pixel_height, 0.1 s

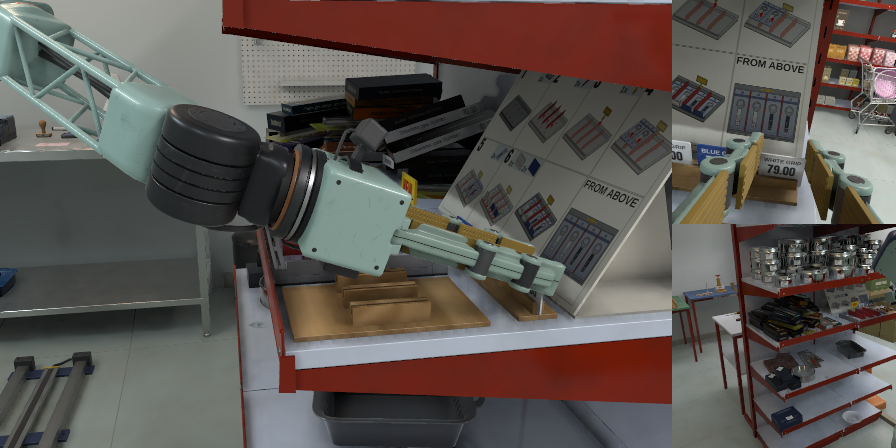R 194 223 597, 92 34 18, 19 0 -98, 48. Base. Camera 599, 0 29 96, 100 0 0

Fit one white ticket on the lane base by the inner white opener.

R522254385500500500490 B500500500
